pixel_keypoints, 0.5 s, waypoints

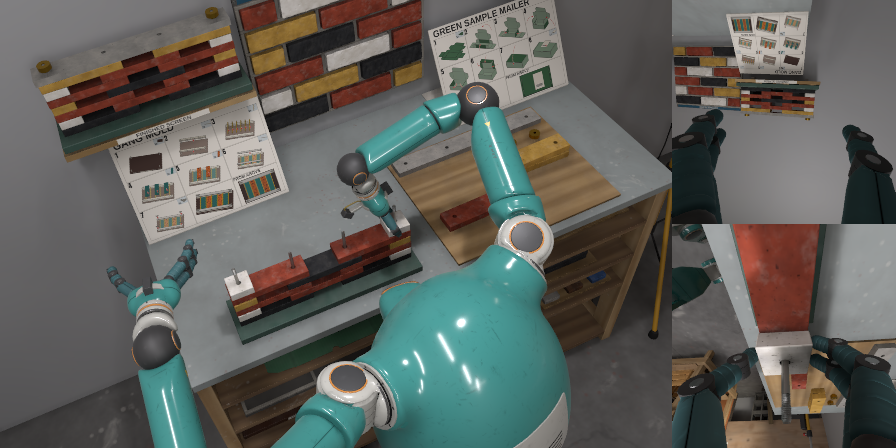R 133 -4 1653, 41 49 77, -38 -68 63, 54, tips 0 -36 145, 12 36 146, -12 36 147. L -338 69 1254, -25 -53 81, -96 28 -11, 126, tips 0 75 145, 12 -74 147, -12 -74 147. Base. Camera 1421, -10 -65 -76

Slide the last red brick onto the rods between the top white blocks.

R553406469578468467560431475t500489500i500509500m500509500 L319615500 B500500500
